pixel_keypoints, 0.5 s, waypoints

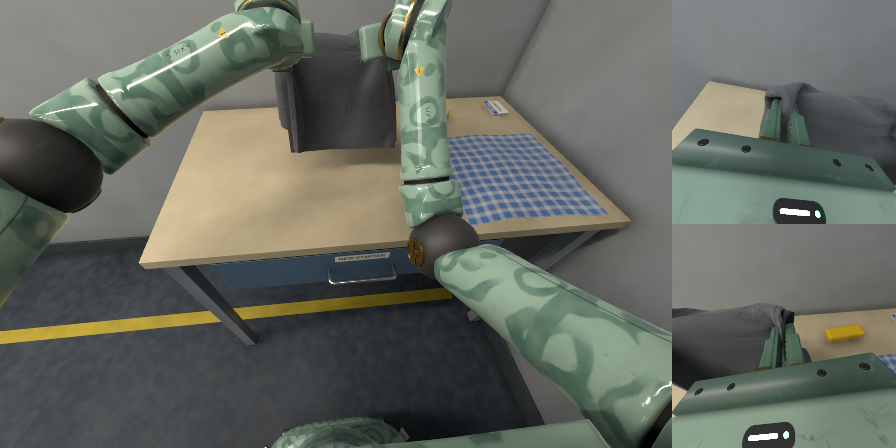R 86 -357 510, -9 -50 86, 98 -21 -1, 7. L -101 -347 496, -9 -50 86, 100 -5 8, 10. Base. Head -6 52. Camera 1266, 0 -62 -79

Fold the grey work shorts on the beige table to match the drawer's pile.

R559233520536243515546240515 L442236520454243515442243516 B500500500
